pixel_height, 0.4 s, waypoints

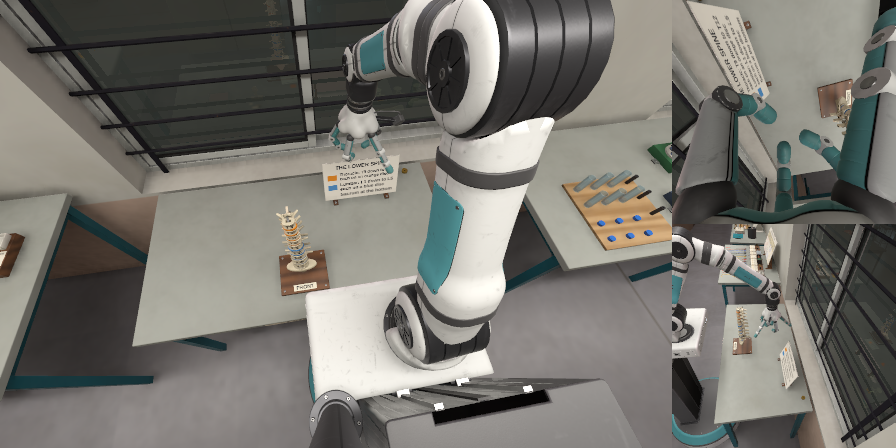R 56 592 558, 0 100 0, -87 0 -48, 37, tips 0 -27 133, 113 -37 129, 16 22 133, -16 21 133, -111 -36 131. Base. Camera 981, 0 88 48, 100 0 0

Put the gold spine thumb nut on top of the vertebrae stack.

R353172293500500500501t500499500i500500500m500500500r500500500l499499499
